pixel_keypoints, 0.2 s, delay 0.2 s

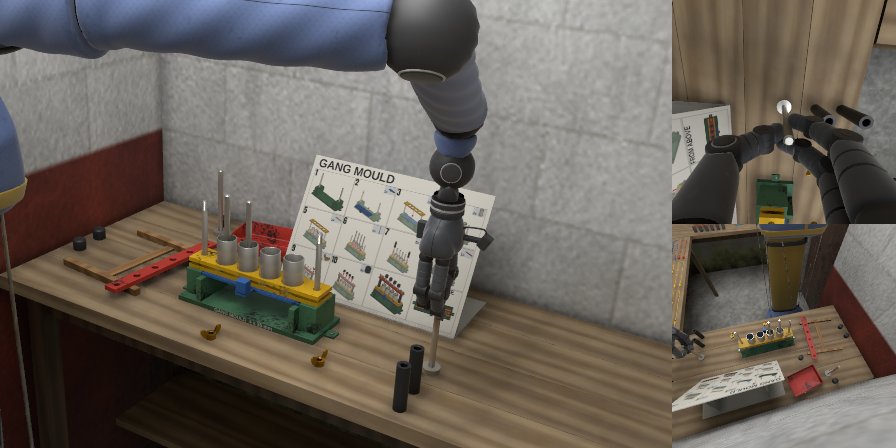R 182 145 1535, -6 92 39, -48 32 -82, 0, tips 0 -10 175, 15 13 179, -15 1 173. Base. Camera 860, 6 -92 -39

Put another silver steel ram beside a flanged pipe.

R604521497600607498596614498t500522488i500475488m500491495 B500500500
